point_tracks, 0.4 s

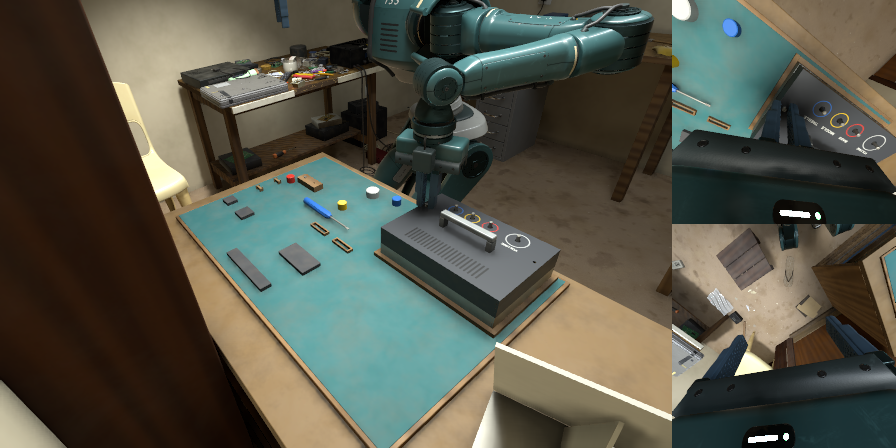R -156 -595 1137, 6 81 58, 24 55 -80, 110. L 165 -44 709, 6 82 58, 85 26 -45, 11. Base. Camera 477, -6 -81 -58
0: (275.3, -29.6, 1.067)
1: (278.7, 16.4, 1.189)
2: (284.6, 22.5, 1.085)
10: (431.4, 136.6, 0.640)
11: (434.0, 200.8, 0.702)
12: (417.8, 196.8, 0.716)
base: (0.000, 0.000, 0.000)

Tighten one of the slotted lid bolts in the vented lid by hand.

0: (275.3, -29.5, 1.067)
1: (278.7, 16.5, 1.189)
2: (284.6, 22.5, 1.085)
10: (431.6, 136.3, 0.640)
11: (433.3, 196.6, 0.713)
12: (418.6, 200.6, 0.705)
